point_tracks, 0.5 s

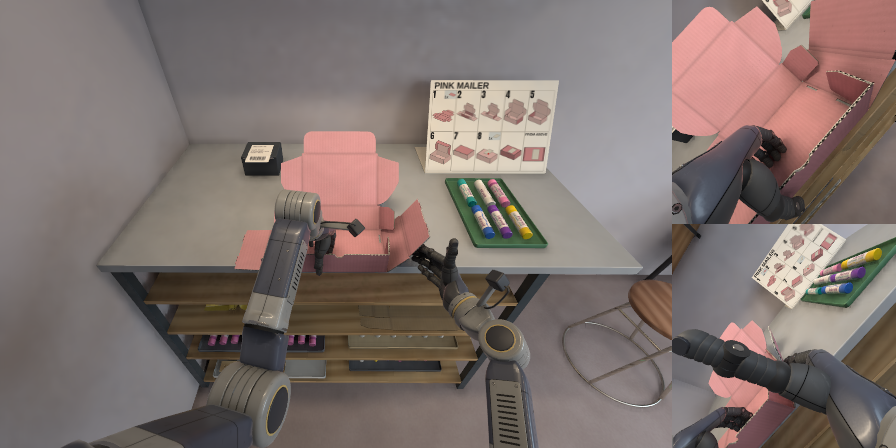R 159 84 661, -85 -27 45, 53 -41 74, 92, tips 122 1 31, 25 109 123, 4 106 125, -13 107 122, -29 103 103. L -29 85 735, -3 82 57, -25 55 -80, 62, tips 16 -6 124, 20 -86 125, 4 -80 125, -12 -76 122, -28 -78 109. Base. Head 0 42. Camera 1428, 0 -74 -67
0: (464.1, 280.5, 0.606)
1: (397.7, 274.8, 0.619)
2: (415.5, 249.1, 0.702)
3: (0.122, 0.001, 0.031)
4: (0.025, 0.109, 0.123)
5: (0.004, 0.106, 0.125)
6: (-0.013, 0.107, 0.122)
7: (-0.029, 0.103, 0.103)
10: (323.5, 216.8, 0.667)
11: (318.1, 268.8, 0.703)
12: (327.6, 247.3, 0.768)
13: (0.016, -0.006, 0.124)
14: (0.020, -0.086, 0.125)
15: (0.004, -0.080, 0.125)
16: (-0.012, -0.076, 0.122)
17: (-0.028, -0.078, 0.109)
base: (0.000, 0.000, 0.000)
head: (0.002, 0.734)

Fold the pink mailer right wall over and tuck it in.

0: (441.4, 256.8, 0.642)
1: (379.5, 254.3, 0.652)
2: (395.0, 235.2, 0.737)
4: (0.014, 0.100, 0.125)
6: (-0.013, 0.106, 0.122)
7: (-0.028, 0.104, 0.102)
10: (323.9, 220.3, 0.674)
11: (318.7, 270.4, 0.711)
12: (326.6, 253.5, 0.767)
13: (0.015, -0.008, 0.124)
14: (0.021, -0.081, 0.125)
head: (0.003, 0.736)
